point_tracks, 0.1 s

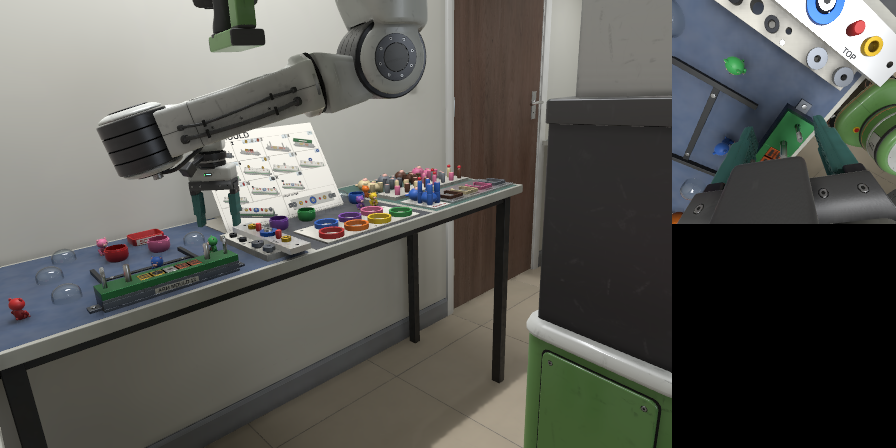R -261 -8 1061, 6 96 28, 99 -3 -13, 70. Base. Camera 1171, -7 -96 -27
0: (210.6, 165.8, 1.027)
1: (198.8, 219.8, 1.067)
2: (237.4, 218.6, 1.055)
base: (0.000, 0.000, 0.000)

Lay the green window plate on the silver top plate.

0: (190.2, 170.2, 0.988)
1: (182.1, 224.5, 1.039)
2: (215.7, 226.7, 1.003)
